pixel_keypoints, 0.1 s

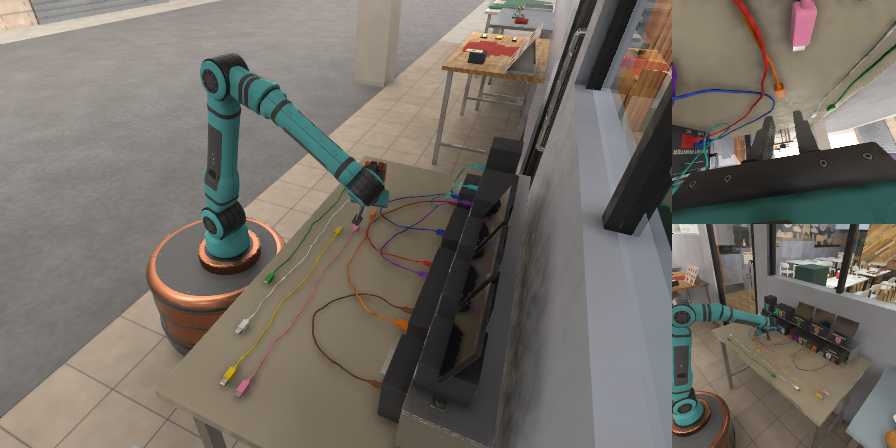R 119 -70 1295, 18 13 98, -96 -17 20, 27. Camera 783, 1 -80 -60

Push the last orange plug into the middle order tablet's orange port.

R531466532543478529529475529
